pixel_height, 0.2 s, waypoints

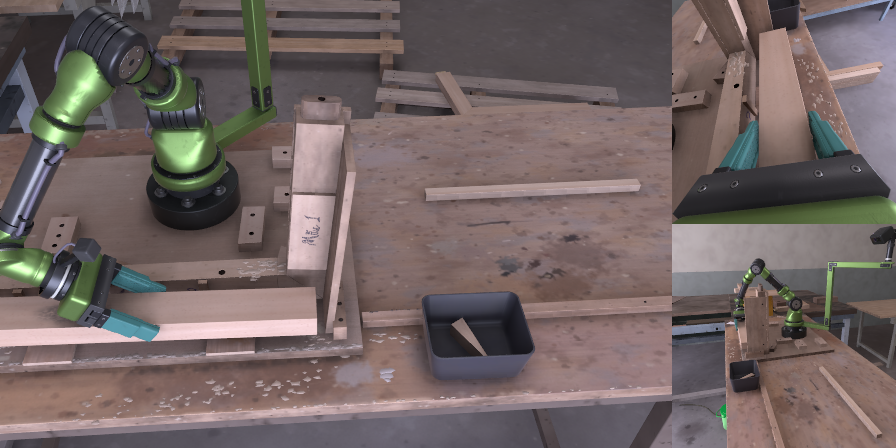R -277 760 626, 79 61 5, 6 0 -100, 66. Camera 834, -1 68 73, 100 1 0

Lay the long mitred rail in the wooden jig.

R154321045500500501490
